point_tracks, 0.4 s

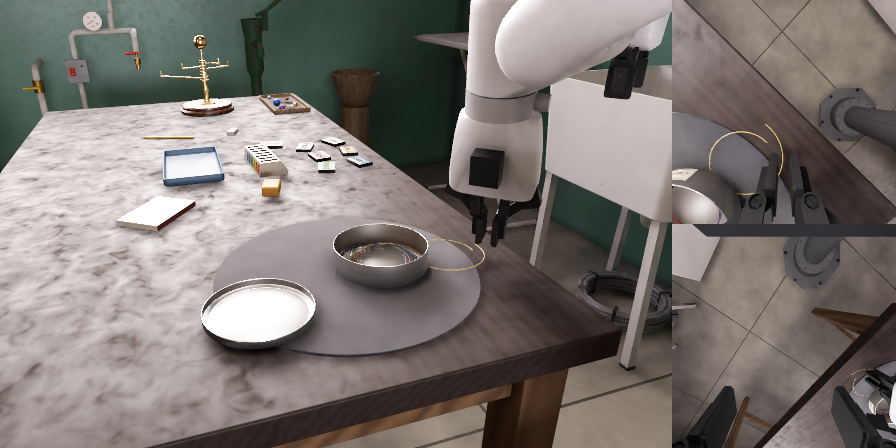R 397 -193 726, 1 91 42, -59 34 -73, 89. L 195 0 673, 8 84 53, 89 18 -42, 12. Camera 1155, -1 -91 -42
0: (644.5, -13.6, 0.676)
1: (631.3, 76.6, 0.766)
2: (616.6, 88.5, 0.686)
10: (496.1, 135.0, 0.609)
11: (501.2, 225.1, 0.666)
12: (475.8, 220.6, 0.680)

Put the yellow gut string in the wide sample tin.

0: (644.4, -13.5, 0.676)
1: (631.2, 76.7, 0.766)
2: (616.5, 88.5, 0.686)
10: (493.8, 158.6, 0.618)
11: (499.5, 245.8, 0.675)
12: (474.6, 240.5, 0.689)
